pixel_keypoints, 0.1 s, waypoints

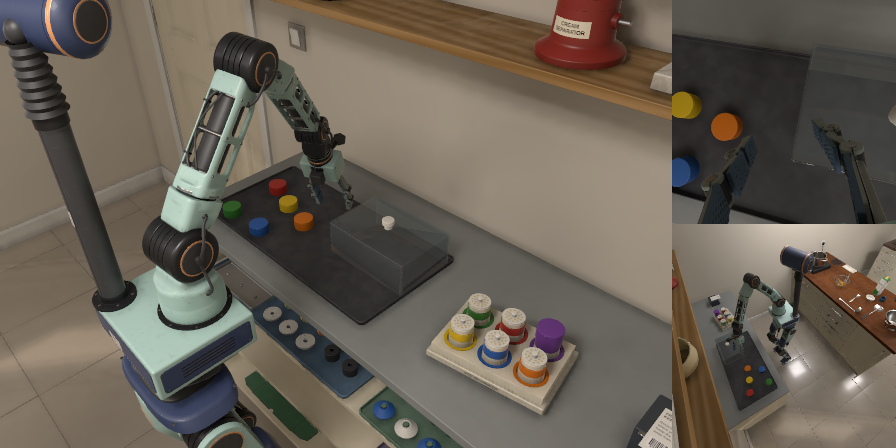R -6 -67 1629, 18 56 81, 92 18 -33, 75. Base. Camera 1865, -5 -81 -59

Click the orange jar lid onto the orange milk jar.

R475421532467458528499463533 B500500500
